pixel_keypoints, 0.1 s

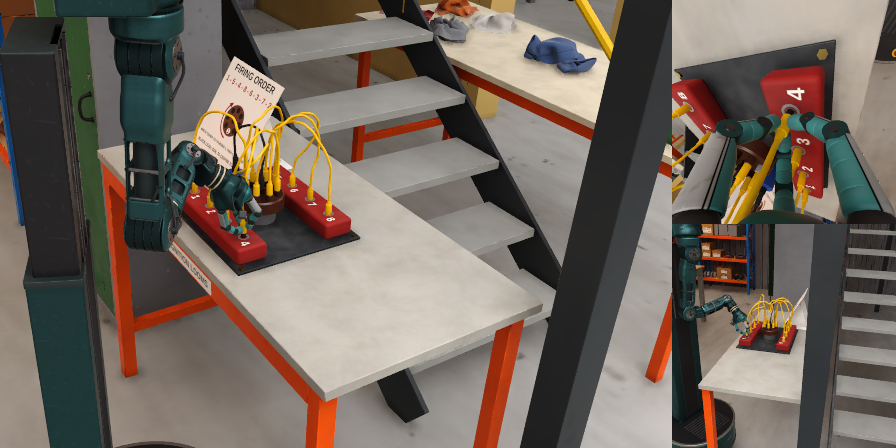R -226 2 1983, 18 65 73, -98 6 19, 11, tips 0 -13 151, 11 7 151, -12 7 151. Base. Camera 1952, 6 -87 -50

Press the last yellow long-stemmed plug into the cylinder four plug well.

R393455503413504502399505503t500523486i473483478m527483479 B500500500
